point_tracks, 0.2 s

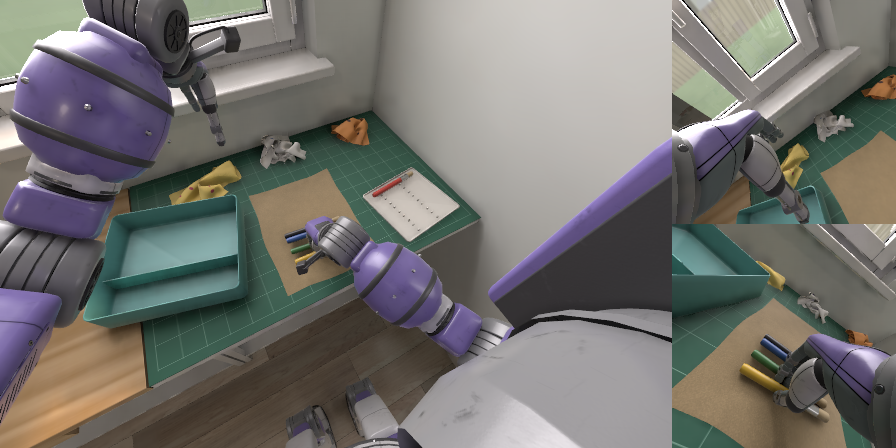R -43 66 653, 0 56 83, -42 -75 51, 10, tips 15 33 124, 24 58 125, 7 58 124, -10 43 56. L -230 -196 485, 0 55 83, 40 77 -51, 96, tips 15 12 123, 21 -106 124, 4 -106 125, -13 -107 122. Base. Head -23 56. Camera 601, 0 -55 -83
0: (315.2, 222.7, 0.553)
1: (320.5, 253.7, 0.645)
2: (316.1, 244.3, 0.660)
3: (0.015, 0.033, 0.124)
4: (0.024, 0.058, 0.125)
5: (0.007, 0.058, 0.124)
6: (-0.010, 0.043, 0.056)
10: (182.1, 48.6, 0.385)
11: (218.9, 137.7, 0.455)
12: (209.3, 103.3, 0.514)
13: (0.015, 0.012, 0.123)
14: (0.021, -0.106, 0.124)
15: (0.004, -0.106, 0.125)
16: (-0.013, -0.107, 0.122)
base: (0.000, 0.000, 0.000)
head: (-0.409, 0.983)

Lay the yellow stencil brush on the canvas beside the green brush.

0: (314.3, 221.3, 0.556)
1: (319.1, 250.8, 0.650)
2: (316.1, 244.5, 0.660)
3: (0.016, 0.043, 0.121)
4: (0.023, 0.052, 0.123)
5: (0.006, 0.055, 0.123)
6: (-0.010, 0.042, 0.057)
